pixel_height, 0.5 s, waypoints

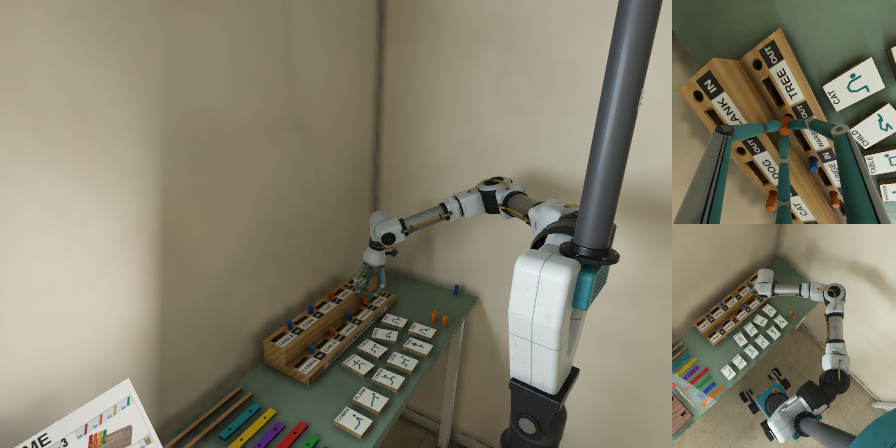R 108 771 1324, -16 98 11, -8 10 -99, 11, tips 0 -11 199, 11 7 199, -10 6 199. Base. Camera 847, 0 35 94, 100 0 0

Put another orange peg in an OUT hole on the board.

R365296065500500500489t500510497i486493494m515492494 B500500500
